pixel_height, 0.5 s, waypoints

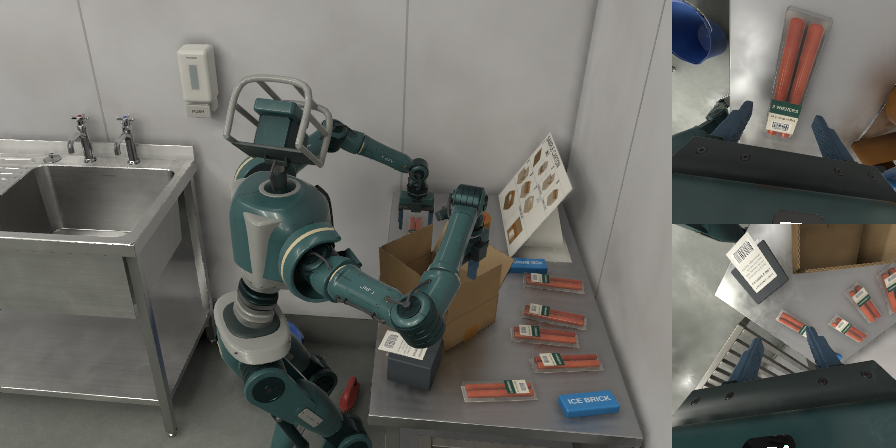R 269 871 1191, 1 100 0, 71 -1 70, 60. L 241 1129 1854, -2 100 -1, 99 2 -14, 83. Base. Camera 1174, -1 52 86, 100 2 0

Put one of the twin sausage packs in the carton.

R462279302 L413235006500500500500 B500500500
